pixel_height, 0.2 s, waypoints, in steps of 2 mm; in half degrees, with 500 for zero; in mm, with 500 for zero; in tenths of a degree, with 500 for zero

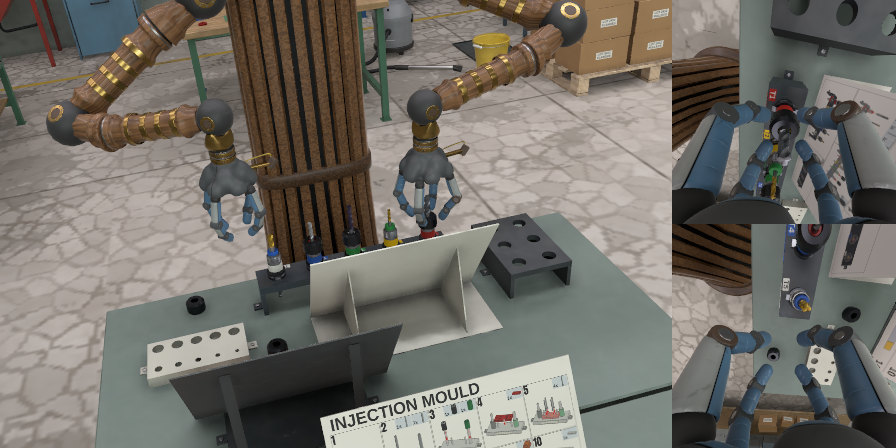R -319 830 1358, 0 100 0, -43 0 -90, 57, tips 0 -38 179, 39 0 179, 0 38 178, -38 0 179. L 143 887 1445, -1 100 0, 93 1 -37, 57, tips 0 39 179, 39 0 179, 0 -39 179, -38 0 179. Base. Camera 1884, -5 53 85, 100 10 0

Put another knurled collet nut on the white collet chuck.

R197236519500468500499t500500500i500500500m500500500r500500500 L428186539500497499499t500499500i500500499m500501500r500500500 B500500500
